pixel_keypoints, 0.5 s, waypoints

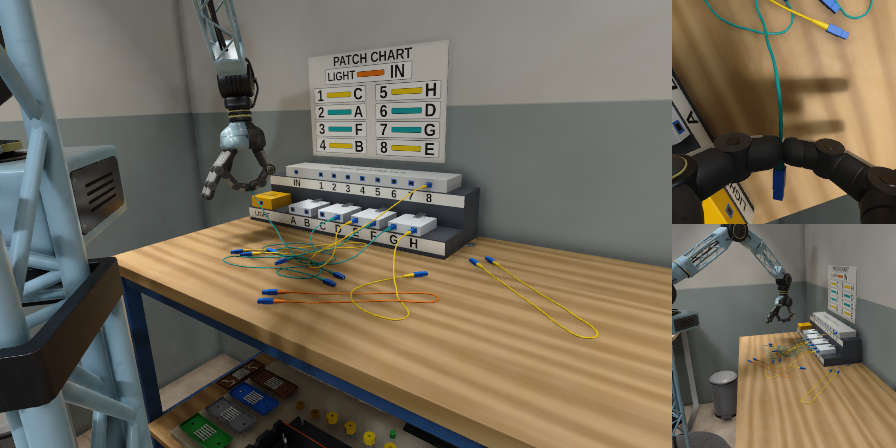R -233 -92 1112, 8 98 18, -90 14 -41, 0, tips 0 -13 158, 30 107 169, 0 7 161, -30 108 170. Base. Camera 347, -4 -96 -28

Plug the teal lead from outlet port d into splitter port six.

R440337424450411419443412429t500513492i500497502m500479486r500497502 B500500500
